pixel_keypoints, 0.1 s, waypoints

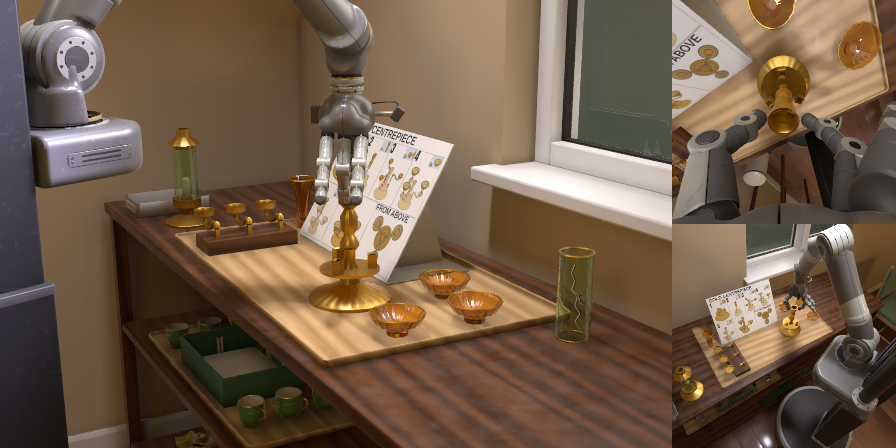R 22 -63 1712, 2 97 25, -14 25 -96, 47, tips 0 -36 176, 30 125 157, 0 34 178, -30 125 157. Base. Camera 1374, -1 -97 -26

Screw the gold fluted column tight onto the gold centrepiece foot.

R511349500501442499522453501t500500500i500500500m500500500r500500500 B500500500
